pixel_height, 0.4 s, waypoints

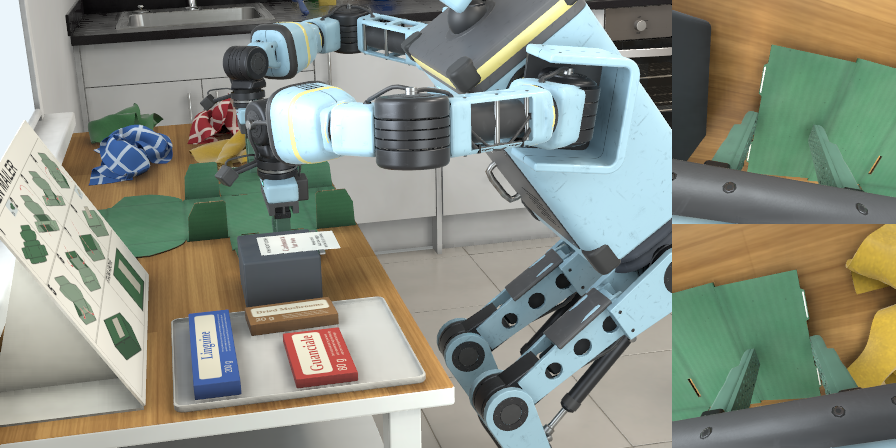R -196 543 1974, 1 100 -7, -16 7 98, 53. L -111 545 1487, -1 100 6, -18 -6 98, 53. Base. Camera 570, -1 33 95, 100 5 0

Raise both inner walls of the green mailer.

R253151056498499500496 L280222055503501501498 B500500500
